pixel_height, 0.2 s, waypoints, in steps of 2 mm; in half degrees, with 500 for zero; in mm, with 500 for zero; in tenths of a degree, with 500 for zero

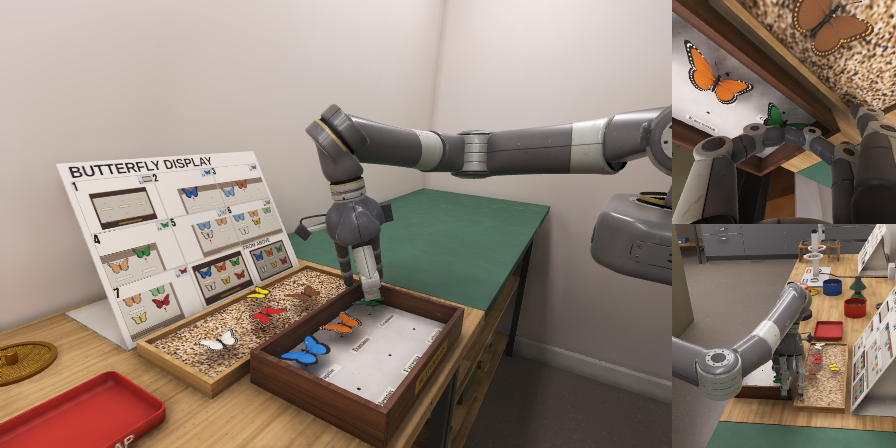R 75 301 655, 26 97 -3, -7 5 100, 0, tips 0 -10 157, 30 95 176, 0 7 160, -30 95 176. Base. Camera 1156, 1 26 97, 100 -5 0

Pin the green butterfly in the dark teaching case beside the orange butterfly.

R369294425500500500500t500507496i500500500m500490494 B500500500
